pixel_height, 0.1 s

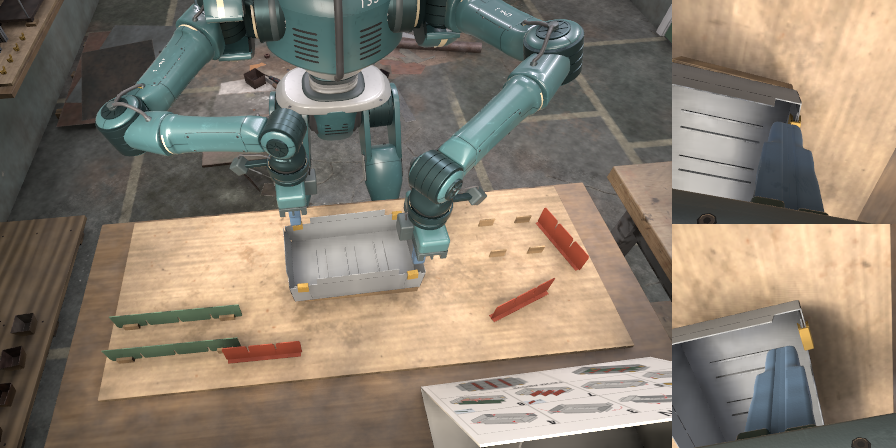R -93 699 548, 0 100 -1, -12 1 99, 0. L 131 703 461, 0 100 1, 12 1 -99, 0. Base. Camera 833, -2 80 61, 100 2 0

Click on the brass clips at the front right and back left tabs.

R294211133501500500501 L415260130499500500501 B500500500
